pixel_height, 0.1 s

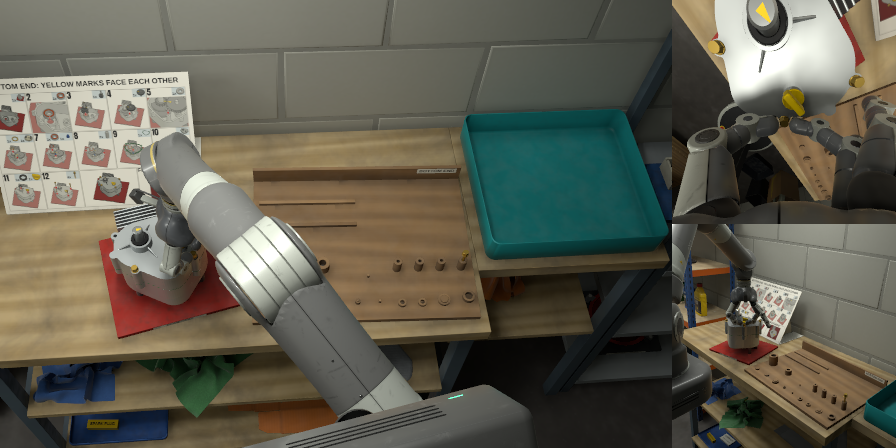R -218 1273 752, 0 100 0, 42 0 91, 12, tips 0 -19 158, 30 107 170, 0 17 160, -30 108 170. Base. Camera 1441, 4 84 54, 100 -4 0

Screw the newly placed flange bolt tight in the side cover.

R191252168500472500501t500500500i500514491m500499500r500513490 B500500500
